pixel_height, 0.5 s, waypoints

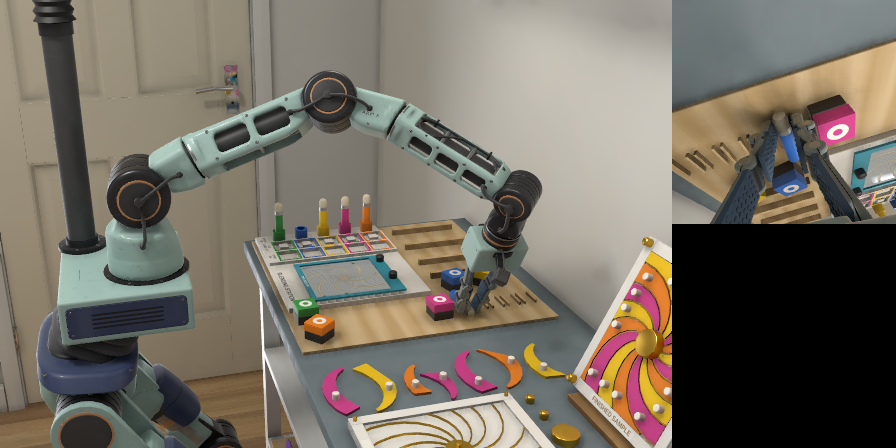R 251 712 1390, -17 90 39, -96 -7 -26, 21. Base. Camera 747, 0 37 93, 100 0 0

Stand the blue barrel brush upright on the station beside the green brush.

R468289060499500499493
